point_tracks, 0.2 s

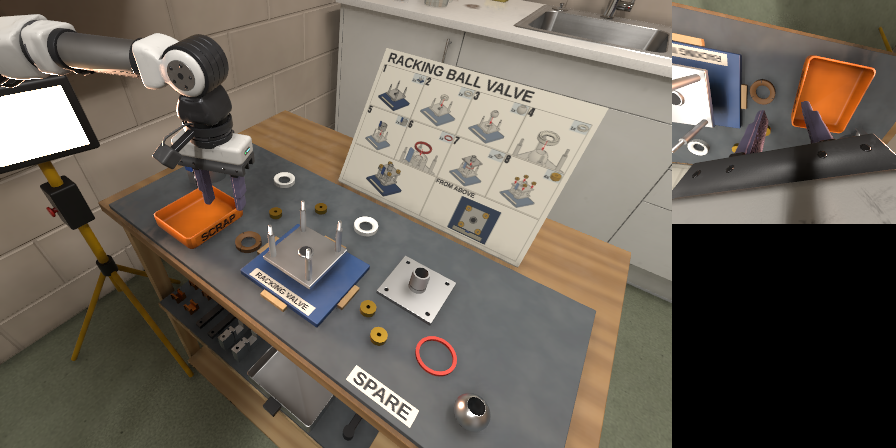R -194 -44 618, -5 73 68, -97 -19 14, 48. Camera 504, 5 -73 -69
0: (210.3, 136.2, 0.536)
1: (241.9, 201.5, 0.614)
2: (205.6, 194.5, 0.623)

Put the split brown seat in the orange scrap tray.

0: (224.4, 156.1, 0.546)
1: (258.5, 212.0, 0.635)
2: (212.6, 216.6, 0.621)
